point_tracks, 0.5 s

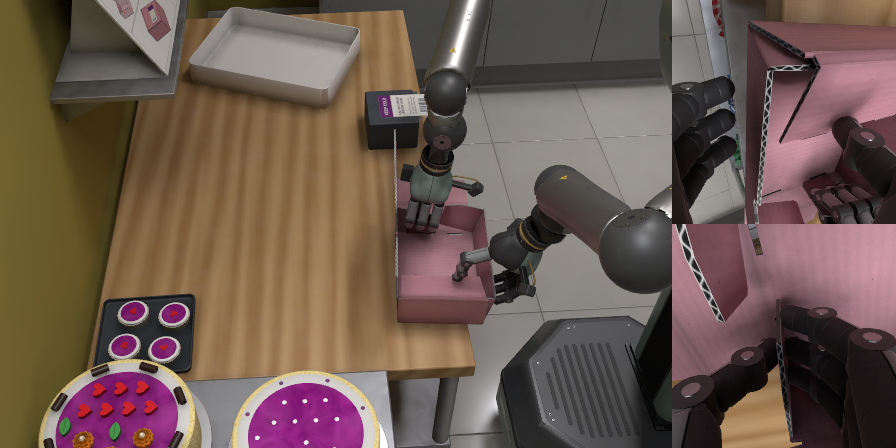R 167 -7 1557, -10 68 73, -18 71 -69, 0, tips 0 -9 144, 23 6 146, 0 7 146, -23 7 146. L 260 104 1432, -44 54 72, -90 -30 -33, 66, tips 0 43 144, 23 -41 147, 0 -41 147, -23 -41 146. Base. Camera 1992, -2 -69 -73
0: (431.5, 175.4, 1.470)
1: (420.4, 215.9, 1.564)
2: (419.4, 223.1, 1.550)
3: (0.000, -0.009, 0.144)
4: (0.023, 0.006, 0.146)
5: (0.000, 0.007, 0.146)
6: (-0.023, 0.007, 0.146)
10: (519.1, 246.0, 1.346)
11: (458.7, 273.9, 1.418)
12: (498.7, 286.8, 1.446)
13: (0.000, 0.043, 0.144)
14: (0.023, -0.041, 0.147)
15: (0.000, -0.041, 0.147)
16: (-0.023, -0.041, 0.146)
base: (0.000, 0.000, 0.000)

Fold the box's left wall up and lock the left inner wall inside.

0: (431.6, 176.9, 1.473)
1: (420.9, 217.2, 1.567)
2: (419.7, 224.4, 1.553)
3: (0.000, 0.004, 0.138)
4: (0.023, -0.004, 0.142)
5: (0.000, 0.000, 0.143)
6: (-0.023, -0.001, 0.143)
10: (518.8, 246.1, 1.346)
11: (458.6, 274.1, 1.418)
12: (498.3, 286.9, 1.446)
13: (0.000, 0.042, 0.145)
14: (0.023, -0.042, 0.147)
15: (0.000, -0.042, 0.147)
16: (-0.023, -0.040, 0.146)
